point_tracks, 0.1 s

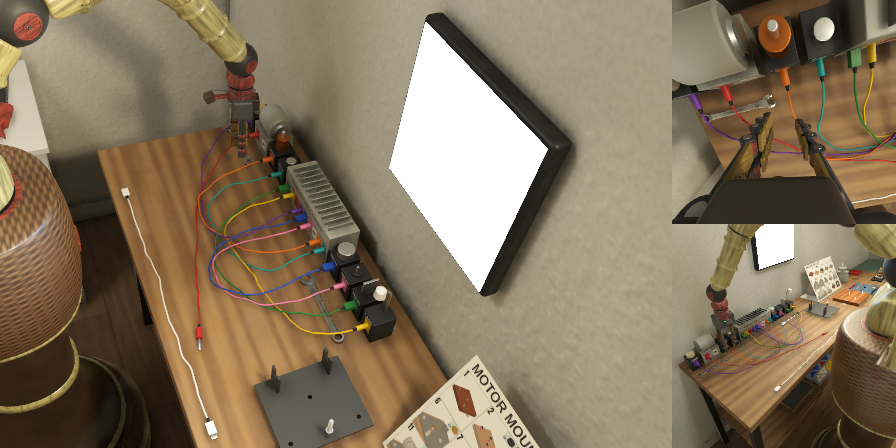R -261 -216 1781, -11 66 74, 22 74 -63, 37. Base. Camera 1290, 12 -67 -73
0: (239.7, 109.5, 1.692)
1: (238.2, 137.4, 1.799)
2: (240.9, 151.1, 1.763)
base: (0.000, 0.000, 0.000)

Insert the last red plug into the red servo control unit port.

0: (236.0, 125.1, 1.651)
1: (236.4, 151.8, 1.761)
2: (234.9, 168.6, 1.717)
